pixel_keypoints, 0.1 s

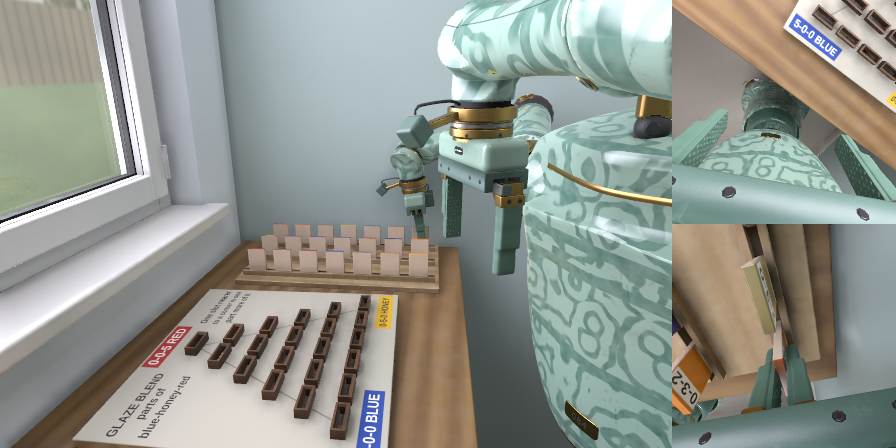R 222 30 1229, 20 94 27, 19 -31 93, 7. L 157 22 535, 4 95 31, -20 -29 93, 110. Base. Camera 466, -4 -95 -31

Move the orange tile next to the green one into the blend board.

R577442497584511500584507494 L642368500 B500500500
